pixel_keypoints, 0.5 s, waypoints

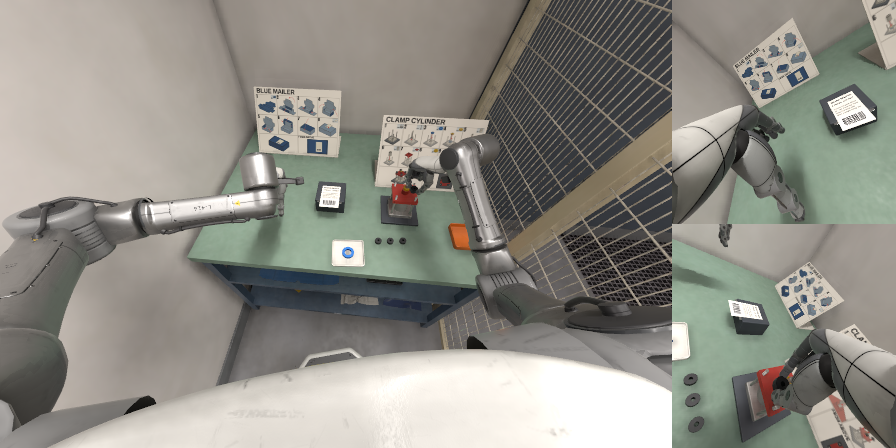R 268 -123 765, 0 57 82, -63 -63 44, 10, tips 16 33 134, 16 69 135, 7 48 67, -12 47 60. L -173 -86 732, 0 58 81, 16 80 -57, 104, tips 9 10 133, 25 -112 135, 6 -113 135, -11 -113 131. Base. Camera 756, 0 -58 -82

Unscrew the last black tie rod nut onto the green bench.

R595447510584487510582480506t501516495i502484495m500500501r500499500 L438417500 B500500500
